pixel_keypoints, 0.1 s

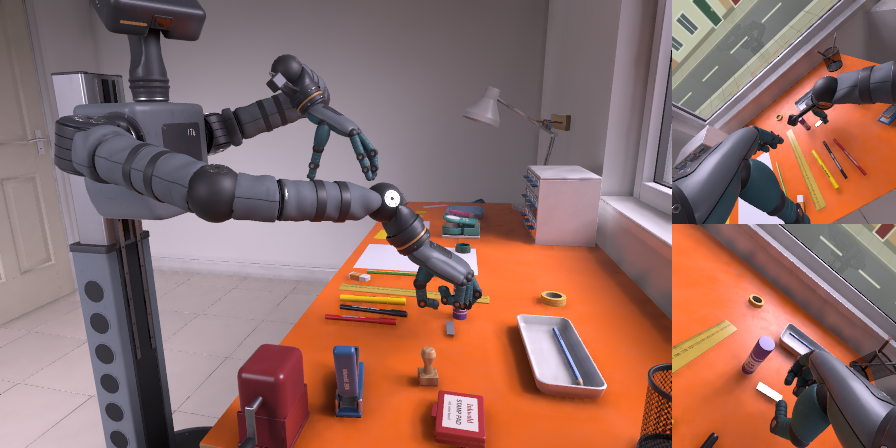R 187 149 757, 4 95 30, 98 3 -20, 12, tips 17 28 107, 18 66 107, 6 43 74, -10 40 66, -22 39 59. L 8 -97 862, 3 97 24, -96 -4 27, 96, tips 15 12 123, 21 -106 124, 4 -106 125, -13 -107 122, -28 -104 102. Camera 371, -3 -97 -24

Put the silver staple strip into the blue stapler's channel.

R615546512602641512624643510t500500500i499500500m500500500r500500500l500500500 L502329500
